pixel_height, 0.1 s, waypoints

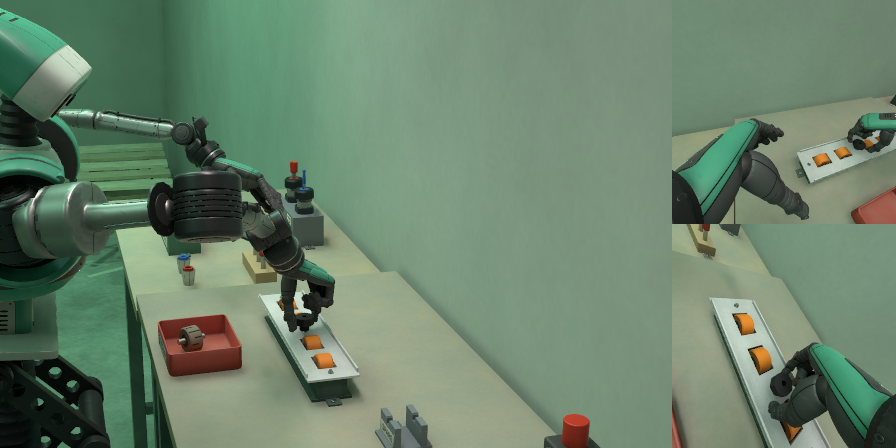R -55 724 1753, 0 100 -1, 64 1 77, 27, tips 15 18 125, 15 76 125, 6 44 74, -10 40 66, -22 39 59. L -170 604 2013, 17 77 -62, -97 2 -24, 96, tips 15 12 123, 21 -105 124, 4 -106 126, -13 -107 122, -27 -101 104. Base. Camera 796, 0 30 96, 100 -1 0

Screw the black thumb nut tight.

R304318073500441500501t500500500i500500501m500500500r500500500l500500500 L249213192501500500499t500500500i500500500m500500500r500500500l500497499 B500500500
